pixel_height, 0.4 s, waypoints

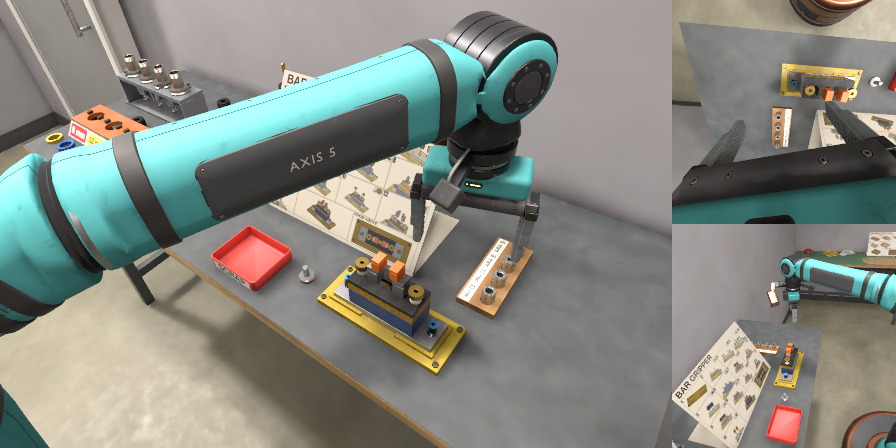R 129 410 396, 0 100 0, -93 0 37, 110. Camera 666, -6 68 73, 100 9 0

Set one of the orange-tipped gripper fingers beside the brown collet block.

R458236256500522500450
